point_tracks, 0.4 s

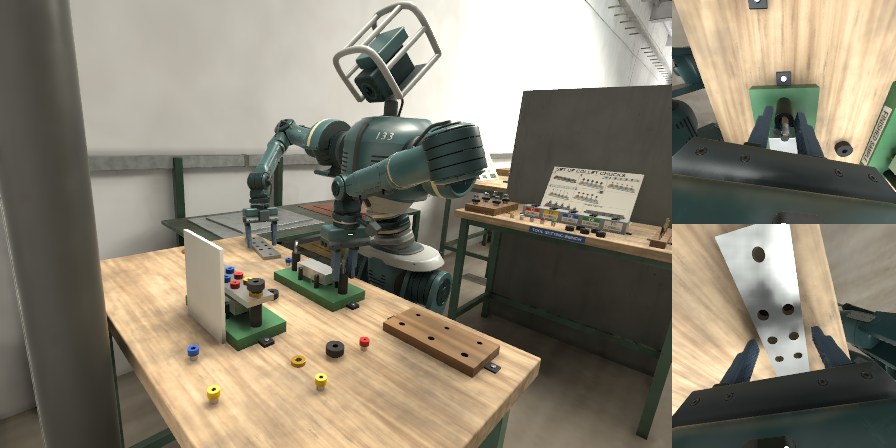R -251 65 1234, 3 99 10, 87 -8 48, 74. L 18 120 870, -5 97 25, -88 8 -48, 31. Base. Camera 402, 5 -97 -25
0: (259.2, 206.9, 1.222)
1: (247.4, 243.6, 1.211)
2: (274.2, 240.8, 1.257)
10: (345.2, 224.8, 0.840)
11: (333.0, 274.7, 0.858)
12: (351.4, 271.7, 0.882)
base: (0.000, 0.000, 0.000)

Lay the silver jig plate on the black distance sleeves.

0: (259.3, 208.6, 1.223)
1: (247.4, 245.2, 1.213)
2: (274.2, 242.4, 1.258)
